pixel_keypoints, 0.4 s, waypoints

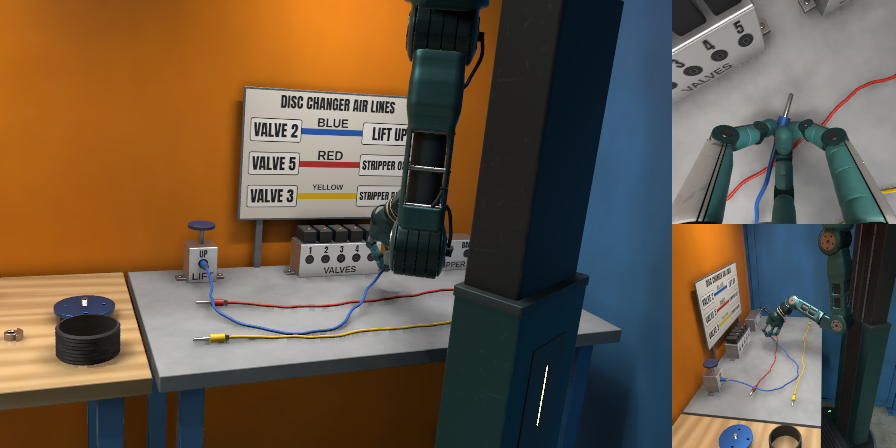R 119 97 1497, 0 79 61, 77 39 -50, 10, tips 0 -18 152, 10 6 151, 10 -6 134. Base. Camera 1356, 8 -97 -24

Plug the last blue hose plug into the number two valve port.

R519494505503554498512559507t500509496i487493492m500500500 B500500500
